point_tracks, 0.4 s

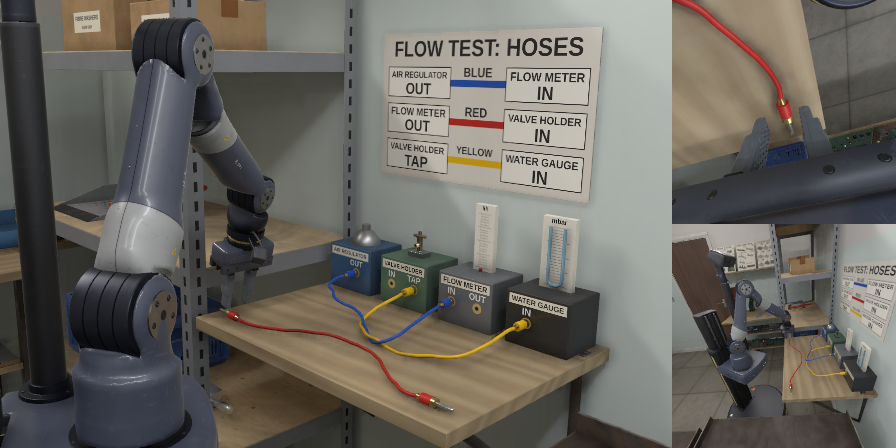R -191 142 1395, -17 90 39, -75 14 -65, 34. Base. Camera 1345, 1 -98 -21
0: (243.1, 241.5, 1.347)
1: (247.1, 294.4, 1.412)
2: (223.3, 300.3, 1.377)
base: (0.000, 0.000, 0.000)

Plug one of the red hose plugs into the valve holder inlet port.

0: (241.3, 255.3, 1.359)
1: (245.0, 307.2, 1.424)
2: (221.2, 313.1, 1.389)
